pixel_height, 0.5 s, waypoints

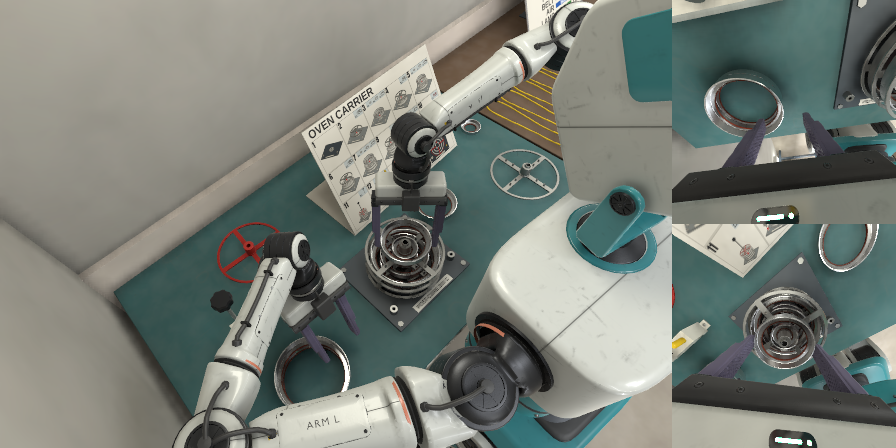R 86 758 455, -1 98 -21, 100 0 -5, 109. L -62 809 255, 26 92 -29, 75 0 66, 69. Base. Camera 895, -7 83 55, 100 8 0

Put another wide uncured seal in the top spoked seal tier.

R405239132500500500490 L338342078500500500460 B500500500
